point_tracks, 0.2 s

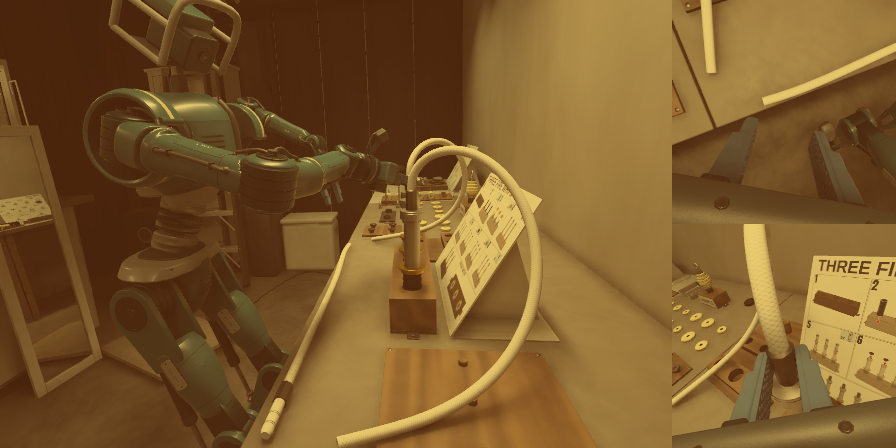R 184 -108 995, 81 16 57, 55 16 -82, 22. L -7 -81 1349, 31 95 -3, -69 20 -70, 48. Base. Camera 388, -7 -97 -23
0: (371.5, 169.7, 0.926)
1: (401.2, 180.1, 1.012)
2: (412.6, 181.3, 0.978)
10: (322.2, 166.9, 1.353)
11: (326.1, 201.2, 1.326)
12: (339.5, 198.0, 1.373)
base: (0.000, 0.000, 0.000)

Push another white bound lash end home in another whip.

0: (371.6, 170.3, 0.927)
1: (404.2, 181.1, 1.003)
2: (409.8, 181.7, 0.986)
10: (322.3, 166.9, 1.353)
11: (326.1, 201.2, 1.326)
12: (339.6, 198.0, 1.373)
